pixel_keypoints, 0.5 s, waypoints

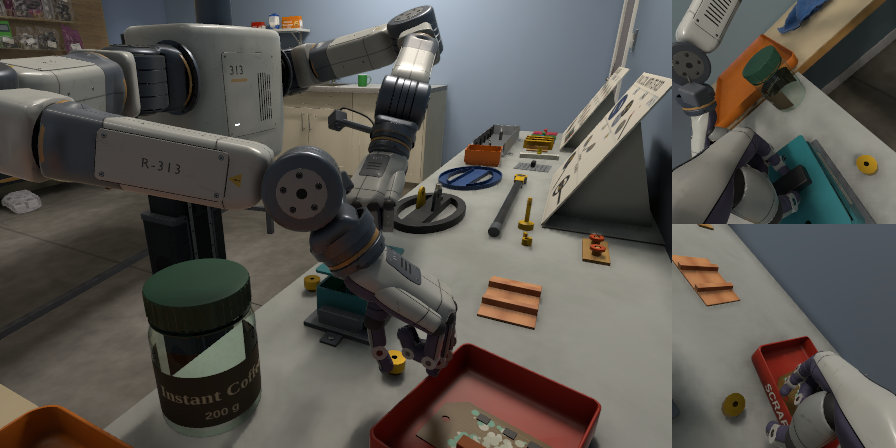R 78 147 459, 1 93 36, 99 4 -13, 20, tips 15 23 124, 15 71 125, 7 44 74, -10 40 66, -21 39 60. L 38 35 626, 3 94 35, 50 -32 81, 9, tips 16 -30 124, 16 -63 125, 7 -45 62, -11 -43 56, -22 -41 51. Camera 354, -1 -93 -35

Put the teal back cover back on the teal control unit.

R579551502552700502593706501t500500500i500500500m500500500r500500500l500500500 L525419502528536495522544507t501490497i502511497m500500500r500501500l500500500
